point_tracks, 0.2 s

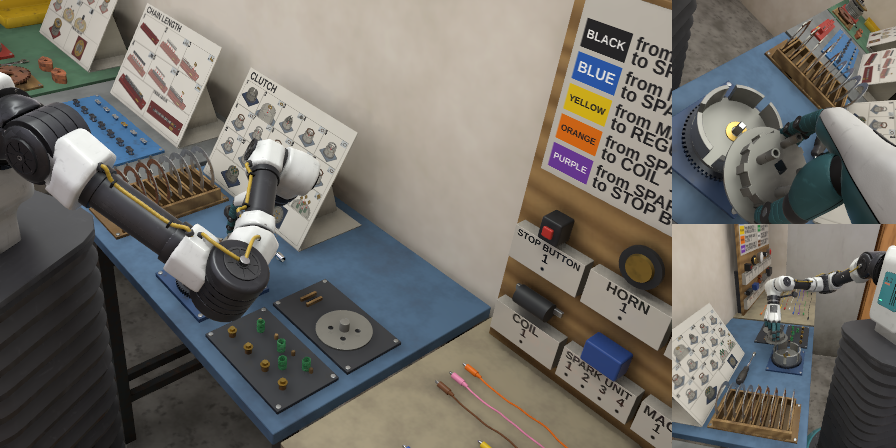R -174 28 1470, -7 82 57, -76 -41 50, 79, tips 16 3 126, 25 97 127, 6 96 126, -10 43 56, -22 42 51. Base. Camera 1852, 7 -82 -57
0: (249.9, 186.6, 1.402)
1: (266.9, 247.0, 1.445)
2: (232.9, 226.4, 1.495)
3: (0.016, 0.003, 0.126)
4: (0.025, 0.097, 0.127)
5: (0.006, 0.096, 0.126)
6: (-0.010, 0.043, 0.056)
7: (-0.022, 0.042, 0.051)
base: (0.000, 0.000, 0.000)

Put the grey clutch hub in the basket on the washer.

0: (224.1, 184.8, 1.397)
1: (242.2, 241.8, 1.451)
2: (207.9, 228.3, 1.480)
3: (0.016, 0.027, 0.125)
4: (0.022, 0.085, 0.128)
5: (0.007, 0.085, 0.125)
7: (-0.021, 0.041, 0.052)
